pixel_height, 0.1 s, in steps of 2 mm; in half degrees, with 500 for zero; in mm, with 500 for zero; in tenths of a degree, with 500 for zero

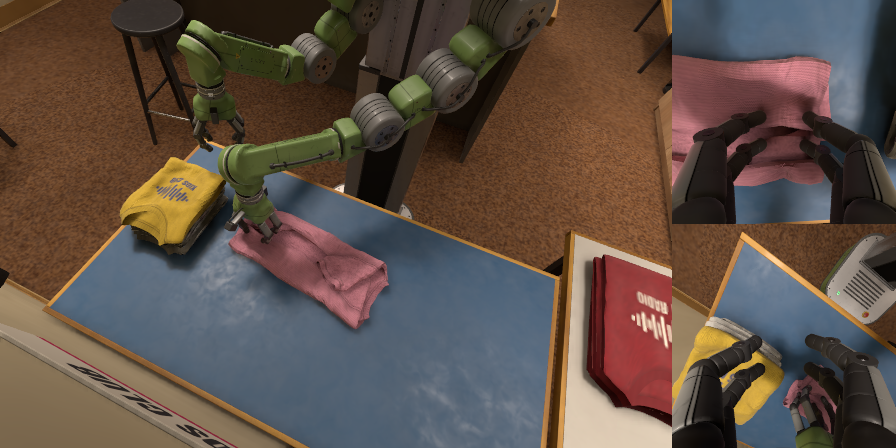R -258 646 646, -7 100 -1, 98 7 20, 47, tips 18 -32 147, 18 32 147, -18 32 147, -18 -31 147. L -156 771 457, 0 100 0, -86 0 51, 39, tips 19 28 147, 18 -28 146, -18 -28 147, -18 27 147. Base. Camera 1615, 5 85 53, 100 -6 0

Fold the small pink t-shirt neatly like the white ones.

R221140485500500500499t500500500i500500500m500500500r500500500 L258229420500500500501t500500499i500500500m500500500r500500500 B500500500
